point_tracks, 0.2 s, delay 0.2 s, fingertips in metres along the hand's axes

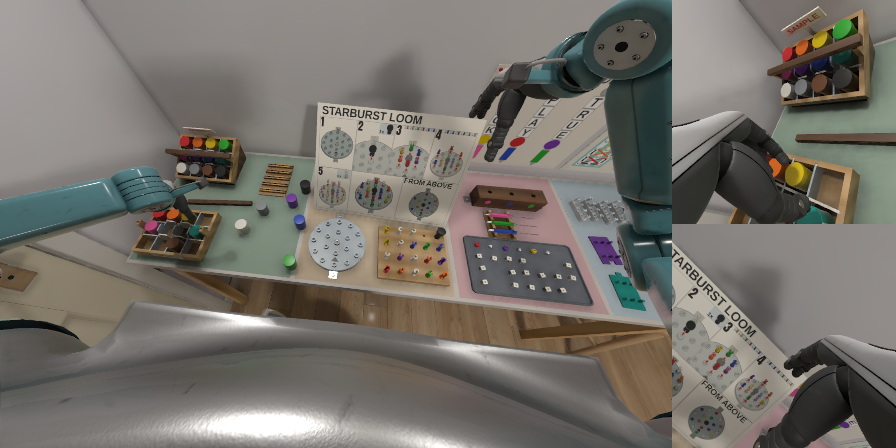R 271 -169 411, 0 50 87, 11 -86 49, 96, tips 15 -12 123, 21 106 124, 4 106 125. L -403 -37 607, 0 49 87, 71 61 -35, 25, tips 15 -19 124, 15 -75 125, 7 -44 73. Base. Camera 604, 0 -50 -87
0: (532.8, 55.9, 0.307)
1: (489.9, 153.1, 0.382)
2: (476.4, 111.2, 0.440)
3 thumb: (0.015, -0.012, 0.123)
4 index: (0.021, 0.106, 0.124)
5 middle: (0.004, 0.106, 0.125)
10: (155.3, 180.5, 0.503)
11: (190.4, 214.5, 0.599)
12: (182.4, 204.6, 0.615)
13 thumb: (0.015, -0.019, 0.124)
14 index: (0.015, -0.075, 0.125)
15 middle: (0.007, -0.044, 0.073)
base: (0.000, 0.000, 0.000)

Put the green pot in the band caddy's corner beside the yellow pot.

0: (532.8, 55.8, 0.307)
1: (489.9, 153.0, 0.382)
2: (476.4, 111.2, 0.439)
10: (184.3, 190.1, 0.475)
11: (215.9, 224.5, 0.571)
12: (207.4, 213.5, 0.588)
14 index: (0.015, -0.074, 0.125)
15 middle: (0.006, -0.044, 0.074)
